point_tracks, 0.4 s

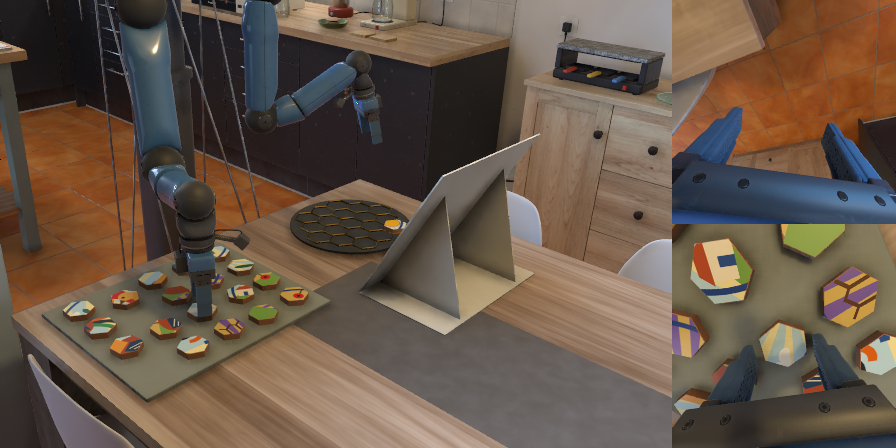R -273 155 1470, -2 90 43, 32 42 -85, 66. L 107 -274 2200, 19 86 48, -29 -42 86, 94. Base. Camera 1568, 3 -90 -43
0: (197.1, 247.2, 1.418)
1: (197.3, 289.1, 1.506)
2: (204.2, 310.6, 1.433)
10: (363.5, 95.9, 2.142)
11: (364.1, 127.3, 2.249)
12: (376.7, 139.0, 2.151)
base: (0.000, 0.000, 0.000)

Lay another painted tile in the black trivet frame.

0: (197.4, 253.9, 1.425)
1: (198.3, 297.7, 1.505)
2: (203.5, 314.3, 1.449)
